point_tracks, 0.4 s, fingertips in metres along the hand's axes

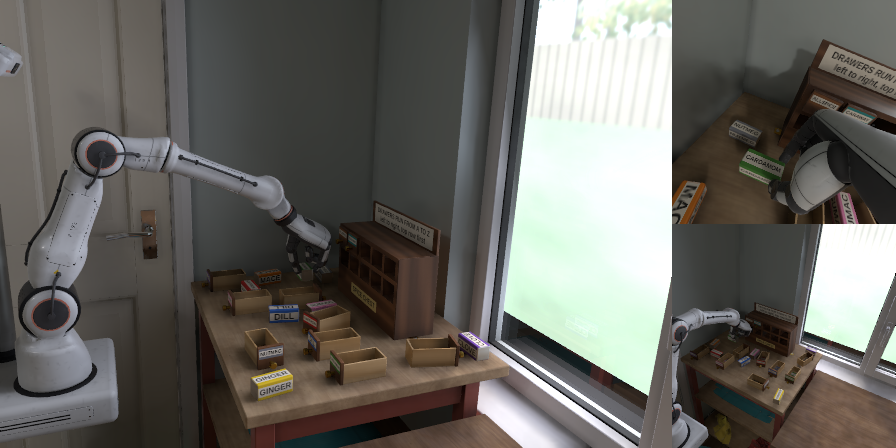R -83 127 1590, -11 87 48, 96 -4 28, 16, tips 22 40 176, 22 92 178, 10 62 97, -13 57 87, -30 56 78. Base. Camera 600, 3 -97 -25
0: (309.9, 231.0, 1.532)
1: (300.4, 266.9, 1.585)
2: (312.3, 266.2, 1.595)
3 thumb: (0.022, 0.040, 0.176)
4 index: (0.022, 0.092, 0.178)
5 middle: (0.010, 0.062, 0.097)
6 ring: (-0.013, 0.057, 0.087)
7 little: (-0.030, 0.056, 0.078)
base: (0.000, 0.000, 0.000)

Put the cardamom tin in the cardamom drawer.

0: (312.0, 215.9, 1.454)
1: (307.6, 255.0, 1.508)
2: (315.2, 255.2, 1.508)
3 thumb: (0.023, 0.054, 0.173)
4 index: (0.024, 0.079, 0.174)
5 middle: (0.010, 0.062, 0.091)
6 ring: (-0.014, 0.058, 0.080)
7 little: (-0.030, 0.058, 0.073)
